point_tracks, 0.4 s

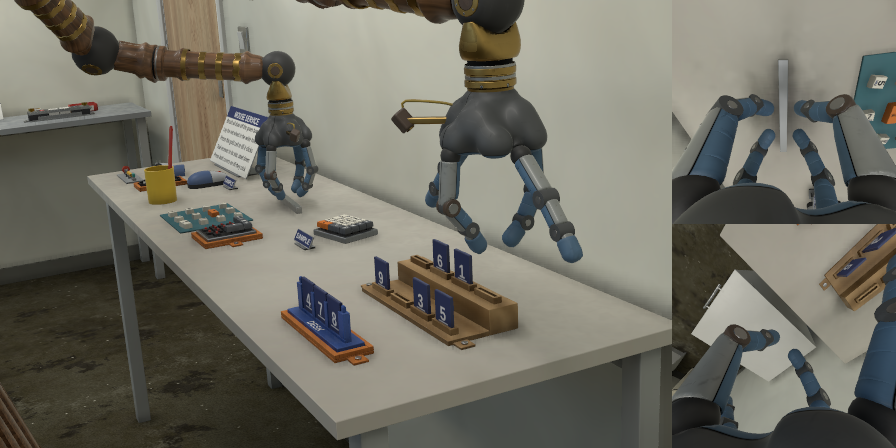R 193 14 1097, 7 96 27, 91 -18 38, 25, tips 0 -22 179, 146 0 157, 0 23 179, -146 0 157. L -114 -83 2132, 7 96 26, -46 26 -85, 47, tips 0 33 179, 33 0 179, 0 -34 179, -33 0 179. Camera 514, -7 -96 -26
0: (490.9, 137.9, 1.064)
1: (477.8, 238.2, 1.088)
2: (508.9, 231.4, 1.105)
3: (0.000, -0.022, 0.179)
4: (0.146, 0.000, 0.157)
5: (0.000, 0.023, 0.179)
6: (-0.146, 0.000, 0.157)
10: (282.7, 138.0, 2.100)
11: (279.8, 191.4, 2.103)
12: (294.1, 184.8, 2.160)
13: (0.000, 0.033, 0.179)
14: (0.033, 0.000, 0.179)
15: (0.000, -0.034, 0.179)
16: (-0.033, 0.000, 0.179)

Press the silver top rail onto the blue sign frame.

0: (491.1, 138.1, 1.064)
1: (477.9, 238.5, 1.088)
2: (509.2, 231.7, 1.105)
3: (0.000, -0.023, 0.178)
4: (0.145, 0.000, 0.158)
6: (-0.145, 0.000, 0.158)
10: (283.8, 147.9, 2.107)
11: (282.6, 200.2, 2.117)
12: (293.4, 195.0, 2.160)
13: (0.000, 0.024, 0.179)
14: (0.025, 0.000, 0.179)
15: (0.000, -0.026, 0.179)
16: (-0.025, 0.000, 0.179)
